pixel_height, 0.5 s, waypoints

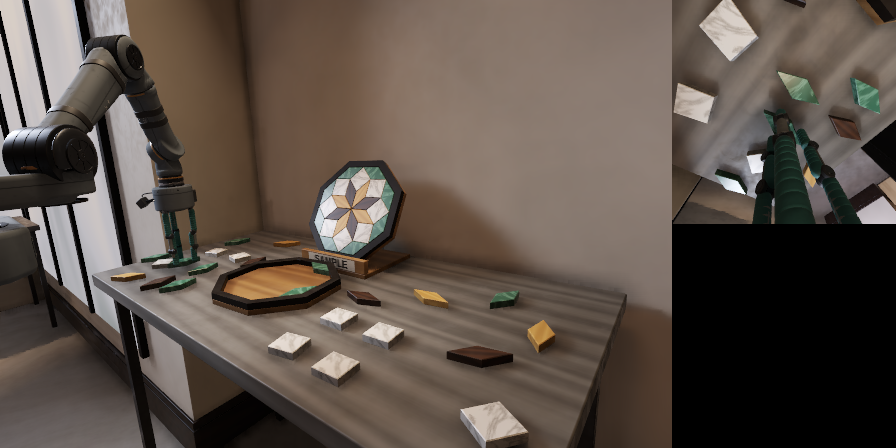R -445 278 1001, 0 100 1, 64 0 -77, 41. Base. Camera 317, -1 21 98, 100 6 0

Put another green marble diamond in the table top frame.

R235247070500512500497
